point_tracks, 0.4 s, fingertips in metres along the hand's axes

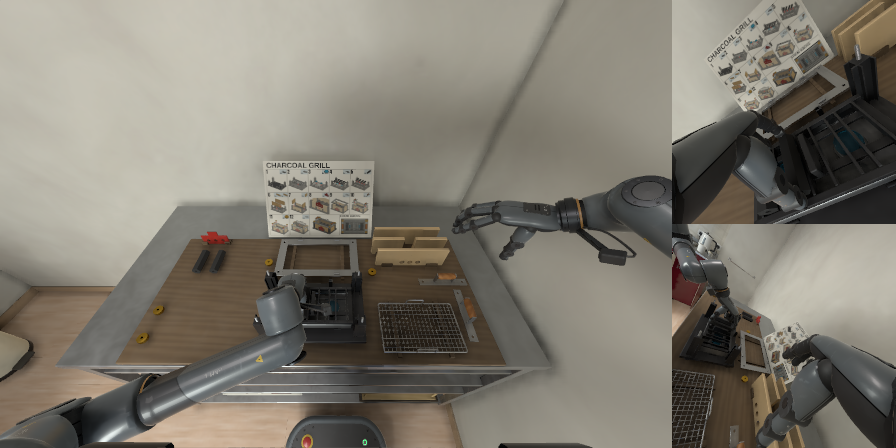R 334 38 515, -26 57 78, -82 -55 13, 96, tips 17 -13 122, 29 106 123, 6 107 125, -18 107 121. L -101 217 634, 0 70 71, 12 71 -70, 55, tips 16 1 124, 28 -94 125, 6 -45 63, -14 -43 56. Base. Head 0 45. Camera 694, 0 -71 -71
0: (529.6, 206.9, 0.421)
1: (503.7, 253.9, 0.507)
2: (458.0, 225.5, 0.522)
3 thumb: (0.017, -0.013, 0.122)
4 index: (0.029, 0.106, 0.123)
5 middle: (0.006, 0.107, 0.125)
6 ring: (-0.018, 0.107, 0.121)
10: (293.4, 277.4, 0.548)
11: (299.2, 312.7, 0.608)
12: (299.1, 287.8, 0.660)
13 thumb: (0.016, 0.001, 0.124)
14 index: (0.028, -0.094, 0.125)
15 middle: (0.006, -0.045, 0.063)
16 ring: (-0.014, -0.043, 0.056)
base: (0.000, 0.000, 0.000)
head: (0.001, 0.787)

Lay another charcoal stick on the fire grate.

0: (529.4, 206.9, 0.421)
1: (503.5, 253.9, 0.508)
2: (457.8, 225.4, 0.522)
10: (293.4, 277.4, 0.549)
11: (299.2, 315.3, 0.603)
12: (299.0, 285.6, 0.665)
13 thumb: (0.017, 0.012, 0.122)
14 index: (0.029, -0.104, 0.124)
15 middle: (0.006, -0.045, 0.068)
16 ring: (-0.014, -0.041, 0.061)
head: (0.002, 0.789)
